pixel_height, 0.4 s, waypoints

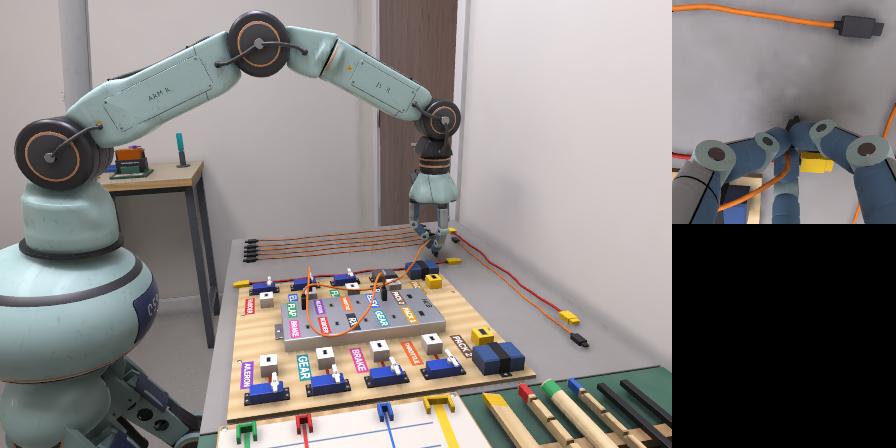R 188 331 863, 0 100 0, 96 0 -26, 3, tips 0 -3 146, 10 7 147, -10 8 148. Base. Camera 367, -1 31 95, 100 4 0

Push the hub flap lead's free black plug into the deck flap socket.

R432243033500500500497t500501493i503495501m510487493 B500500500
